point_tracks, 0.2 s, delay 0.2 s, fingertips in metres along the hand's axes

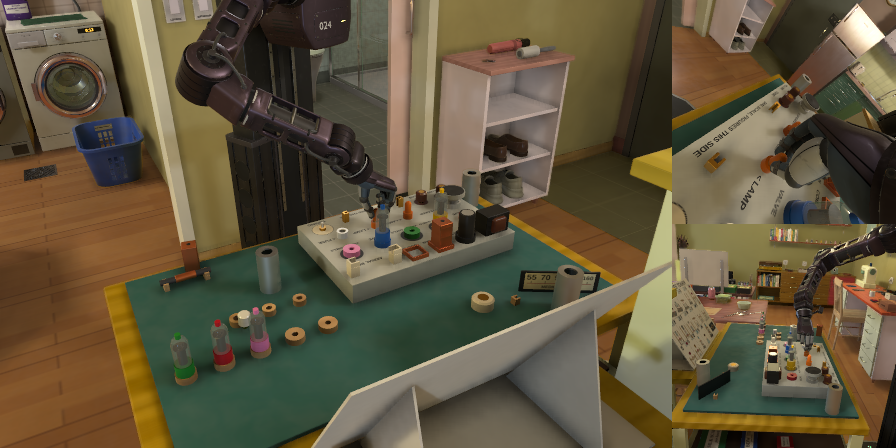R 83 -23 1167, 3 87 48, 85 -28 45, 5, tips 14 31 103, 18 50 105, 4 48 103, -8 34 51, -17 34 46. Base. Camera 640, -4 -87 -49
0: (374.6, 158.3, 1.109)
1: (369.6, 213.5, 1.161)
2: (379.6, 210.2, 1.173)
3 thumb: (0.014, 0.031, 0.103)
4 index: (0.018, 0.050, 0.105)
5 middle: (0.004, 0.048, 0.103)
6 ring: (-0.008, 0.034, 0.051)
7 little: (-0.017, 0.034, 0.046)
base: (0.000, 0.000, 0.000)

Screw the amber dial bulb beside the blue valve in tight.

0: (374.8, 158.0, 1.112)
1: (370.0, 211.2, 1.171)
2: (379.6, 211.3, 1.169)
3 thumb: (0.014, 0.045, 0.098)
4 index: (0.019, 0.042, 0.102)
5 middle: (0.005, 0.045, 0.102)
6 ring: (-0.008, 0.034, 0.048)
7 little: (-0.017, 0.034, 0.044)
